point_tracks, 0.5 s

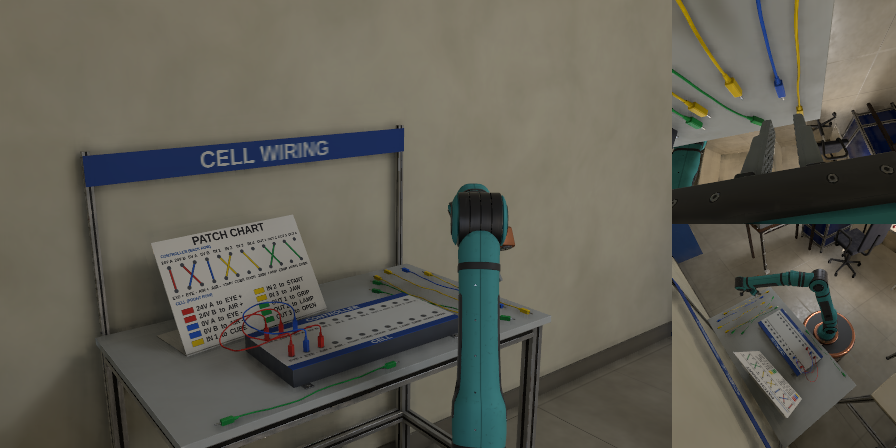R 467 163 1874, 34 90 -26, 81 -15 56, 23. Camera 694, -2 -97 -24
0: (477.0, 241.2, 1.904)
1: (488.4, 279.6, 1.862)
2: (498.2, 276.7, 1.885)

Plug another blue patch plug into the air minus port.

0: (473.7, 253.3, 1.926)
1: (488.9, 289.0, 1.867)
2: (498.7, 286.0, 1.891)
